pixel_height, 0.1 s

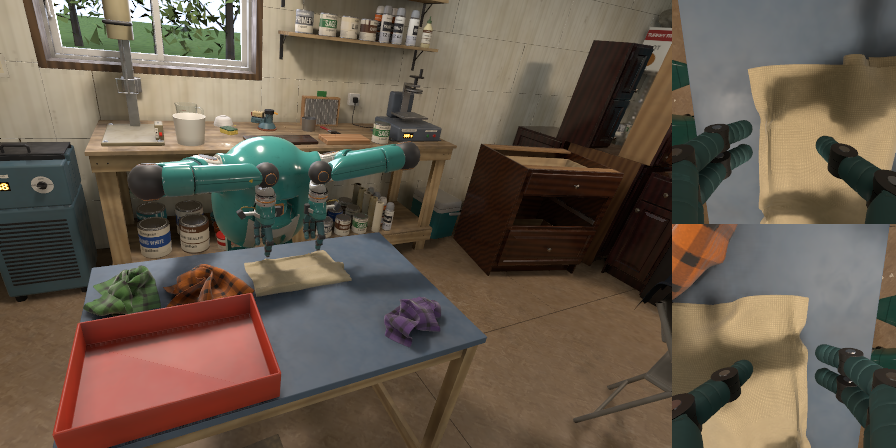R -158 613 991, 0 100 -1, -42 1 91, 54, tips 0 -36 145, 12 35 147, -12 35 147. L -6 612 1056, 0 100 0, 40 0 -91, 55, tips 0 37 145, 12 -35 147, -12 -35 147. Base. Camera 689, 5 46 89, 99 -11 0

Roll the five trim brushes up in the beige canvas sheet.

R263247077500500500511t500493500i500506500m500506500 L316240078500500500510t500506500i500494500m500494500 B500500500
